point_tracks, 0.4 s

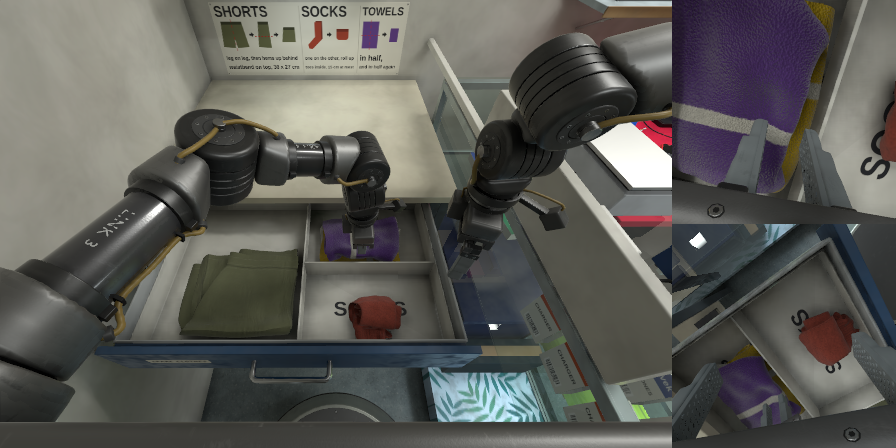R 222 39 507, 0 63 78, -36 73 -58, 108. L 66 51 727, 6 55 83, 1 83 -56, 28. Base. Head 0 52. Camera 706, 0 -62 -78
0: (486.4, 198.3, 0.413)
1: (462.0, 219.1, 0.544)
2: (454.5, 274.3, 0.470)
10: (361.1, 216.0, 0.628)
11: (361.0, 251.1, 0.714)
12: (359.9, 234.8, 0.741)
base: (0.000, 0.000, 0.000)
head: (-0.001, 0.901)

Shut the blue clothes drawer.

0: (486.3, 198.3, 0.414)
1: (461.9, 219.1, 0.545)
2: (454.4, 274.3, 0.470)
10: (349.1, 206.0, 0.585)
11: (349.8, 245.4, 0.669)
12: (349.2, 228.6, 0.697)
